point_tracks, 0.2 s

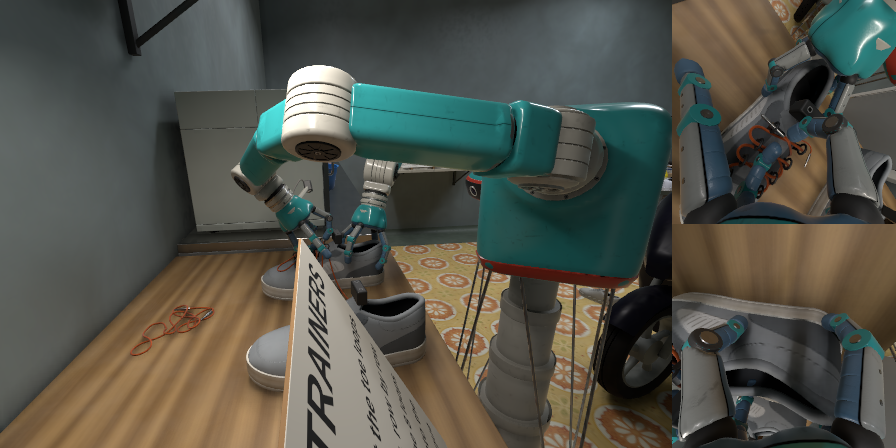R 56 82 758, -23 97 -1, 82 19 -55, 91, tips 0 -57 123, 59 0 123, 0 48 123, -54 0 123. L -29 43 730, 64 69 33, 74 -67 -3, 13, tips 0 14 111, 95 0 110, 0 -13 111, -96 0 108. Base. Camera 364, -3 -95 -30
0: (371.0, 208.2, 0.759)
1: (339.5, 252.8, 0.788)
2: (380.6, 264.6, 0.727)
3: (0.000, -0.057, 0.123)
4: (0.059, 0.000, 0.123)
5: (0.000, 0.048, 0.123)
6: (-0.054, 0.000, 0.123)
10: (285.1, 204.4, 0.690)
11: (327.7, 237.3, 0.730)
12: (316.7, 247.3, 0.731)
13: (0.000, 0.014, 0.111)
14: (0.095, 0.000, 0.110)
15: (0.000, -0.013, 0.111)
16: (-0.096, 0.000, 0.108)
base: (0.000, 0.000, 0.000)

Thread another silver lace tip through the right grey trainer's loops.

0: (370.3, 208.3, 0.761)
1: (341.7, 253.7, 0.786)
2: (377.1, 263.5, 0.732)
3: (-0.001, -0.022, 0.118)
4: (0.018, -0.014, 0.117)
5: (-0.008, 0.015, 0.115)
6: (-0.005, -0.012, 0.110)
10: (286.6, 205.5, 0.691)
11: (327.6, 239.9, 0.730)
12: (319.3, 247.3, 0.731)
13: (0.000, 0.009, 0.111)
14: (0.097, 0.000, 0.108)
15: (0.000, -0.008, 0.111)
16: (-0.097, 0.000, 0.108)
